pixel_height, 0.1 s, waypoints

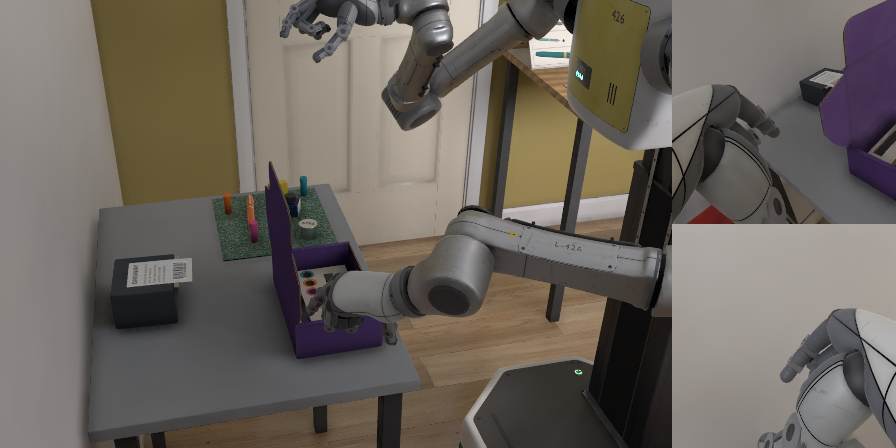R -59 440 1332, -61 53 -59, -79 -43 43, 35, tips 13 14 134, 16 83 136, 6 47 80, -11 43 71. L 19 714 914, -12 91 40, 96 21 -19, 74, tips 9 10 133, 16 -112 134, 7 -47 80, -11 -43 72. Base. Camera 898, 0 52 86, 100 0 0

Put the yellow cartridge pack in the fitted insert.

R259034432509548485489t501509500i500493500m501500500r500500500 L350321184499500500499t500500500i500500501m500500500r500501501 B500500500
